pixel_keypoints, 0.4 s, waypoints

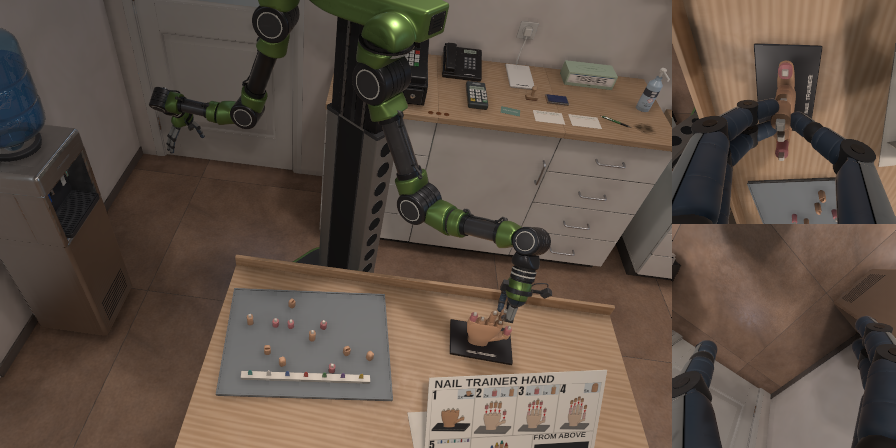R -609 -336 2135, -6 70 71, -72 46 -51, 126, tips 0 -75 146, 12 74 147, -12 74 147. L 462 243 1432, -5 67 74, -23 72 -66, 9, tips 0 13 145, 12 -13 146, -12 -13 146. Base. Camera 2182, 6 -70 -71

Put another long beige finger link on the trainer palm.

R346339500 L678599508665640510665631505t500489496i500510496m500509497 B500500500
